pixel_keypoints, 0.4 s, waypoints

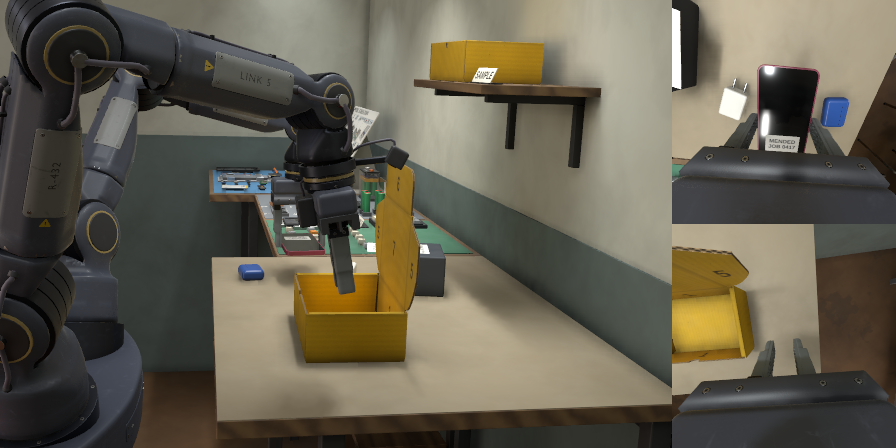R 10 70 1019, 14 97 20, 12 19 -97, 26. L -69 31 1570, -3 98 19, -98 1 -20, 74. Base. Camera 404, 3 -98 -19

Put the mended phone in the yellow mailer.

R493443500 L474408450450505452495505450 B500500500
